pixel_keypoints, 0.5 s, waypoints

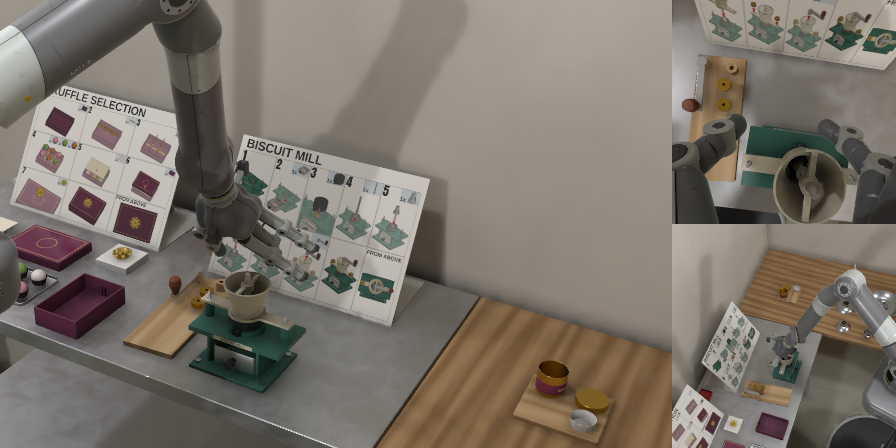R -167 52 1780, 15 57 80, 94 17 -30, 76, tips 0 -52 176, 30 125 157, 0 48 178, -30 124 157. Base. Camera 1084, 6 -88 -47

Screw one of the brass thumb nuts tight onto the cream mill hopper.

R385489550371552534404550554t500518500m500484500r500500501 B500500500
